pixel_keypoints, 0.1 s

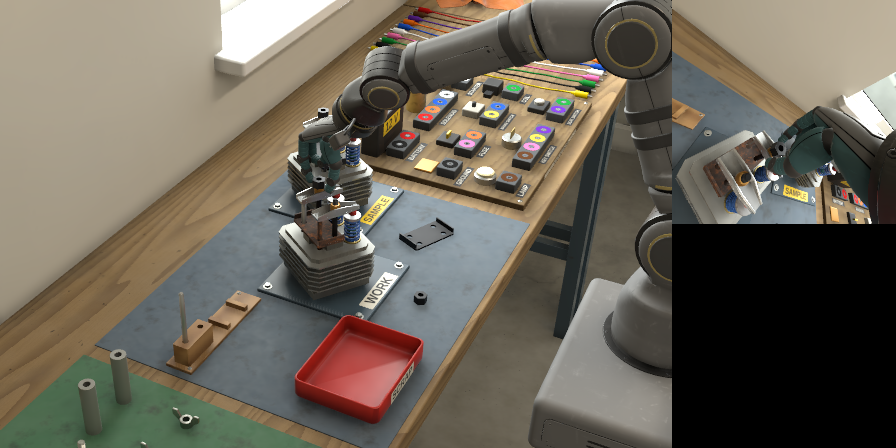R -23 -62 1418, -1 84 54, -72 -38 58, 15, tips 13 20 105, 13 59 106, 5 36 61. Base. Camera 887, 2 -83 -55

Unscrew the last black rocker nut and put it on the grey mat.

R483319499485440498478422503t500500500i500500500m500500500 B500500500
